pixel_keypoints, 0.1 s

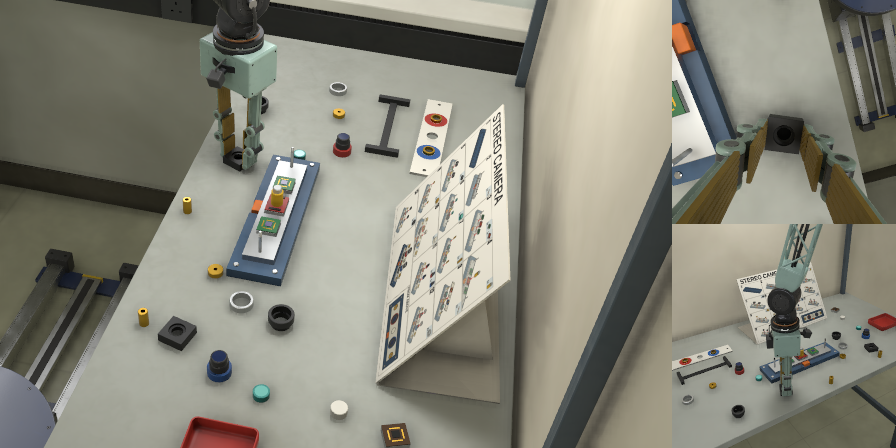R -191 -146 1660, -8 74 67, -81 -44 39, 43. Base. Camera 1851, 8 -74 -67

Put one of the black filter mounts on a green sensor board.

R404296487415383489393367486 B500500500
